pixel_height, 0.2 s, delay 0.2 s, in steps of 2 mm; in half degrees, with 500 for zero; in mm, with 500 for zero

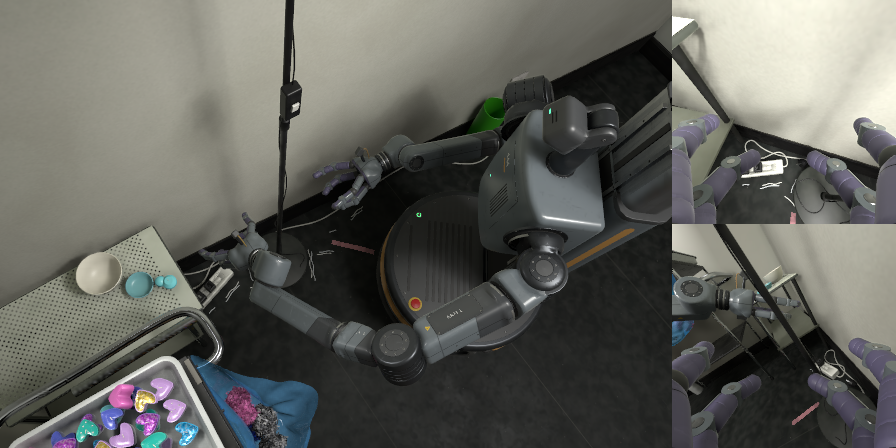R 137 1483 684, -84 24 -49, -34 48 81, 150, tips 22 -87 176, 22 82 176, -22 37 176, -22 -37 176. L -166 1524 533, -54 67 51, 69 0 72, 150, tips 22 87 176, 22 -82 176, -22 -37 176, -22 37 176. Camera 1992, 10 93 36, 99 -11 0

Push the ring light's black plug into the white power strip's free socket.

R327197236500500500499t500500500i500500500m500500500r500500500 L228243216500500500500t500500500i500500500m500500500r500500500
